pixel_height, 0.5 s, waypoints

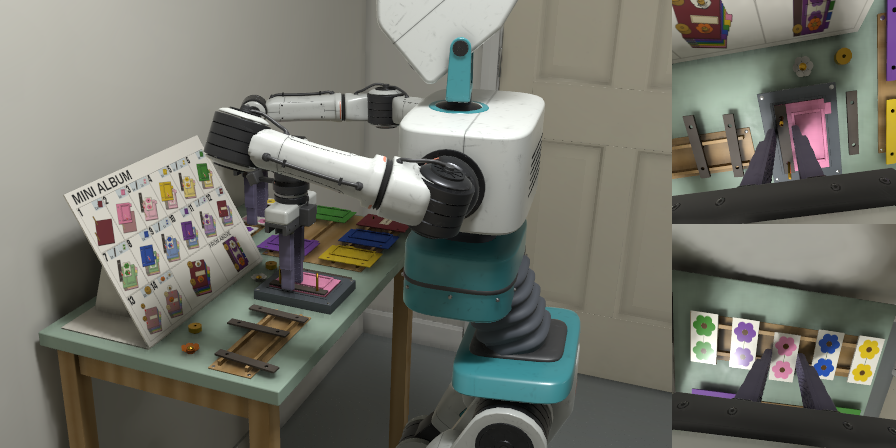R -185 716 1898, 0 100 0, 40 0 92, 39. L -82 699 1504, 0 100 0, 41 0 91, 26. Base. Camera 728, 0 36 93, 100 0 0

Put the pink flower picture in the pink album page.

R257199057500500500497 L290263066500500500504 B500500500
